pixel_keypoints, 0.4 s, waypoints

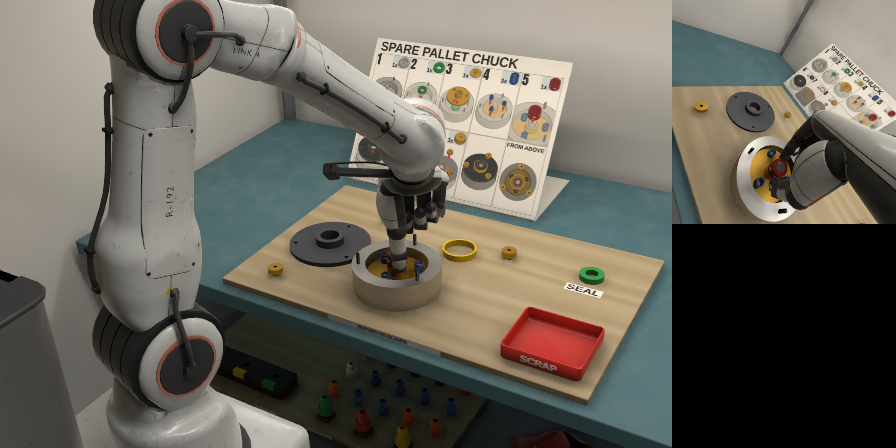R 102 44 1339, 6 87 48, 5 -49 87, 18, tips 21 38 177, 22 93 178, 9 62 105, -14 57 94, -31 56 84. Base. Camera 776, -6 -87 -49

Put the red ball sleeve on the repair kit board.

R560440500561546502561531498t500505499i500498500m500500500r499500500l500500500
